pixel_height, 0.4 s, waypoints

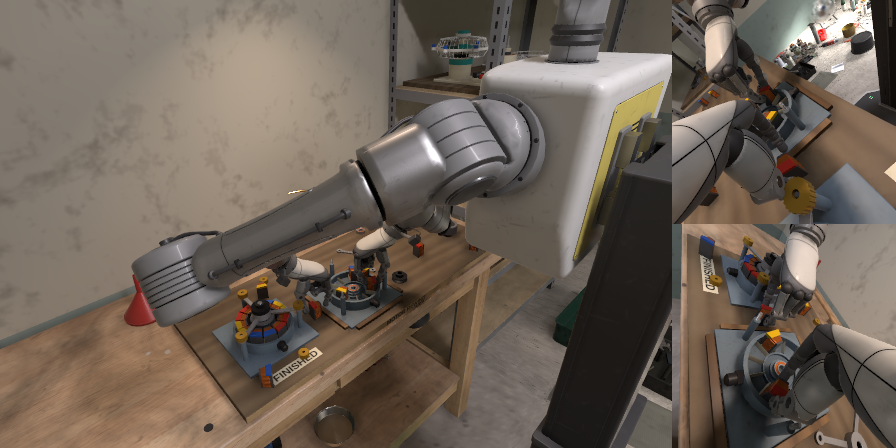R 64 634 867, 1 100 1, -100 1 5, 12, tips 15 30 134, 17 66 135, 7 48 68, -11 47 61. L -79 654 792, 0 100 0, -86 0 -51, 23, tips 14 -23 134, 17 -78 136, 7 -47 80, -11 -43 71. Base. Camera 709, -2 47 88, 100 4 0

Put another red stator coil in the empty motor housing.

R369279071500500500488t499515496i502488497m500500500r500500500 L315304055500500500499t500500500i500501500m500500500r500500500 B500500500
